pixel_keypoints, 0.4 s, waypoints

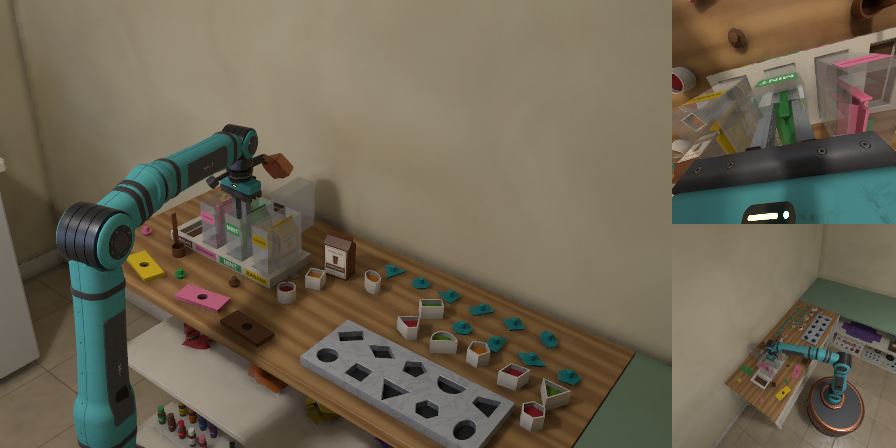R -257 -19 1952, -2 86 50, -78 -33 53, 23. Base. Camera 1103, 2 -87 -50

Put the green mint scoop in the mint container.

R404426498413489497400480499 B500500500
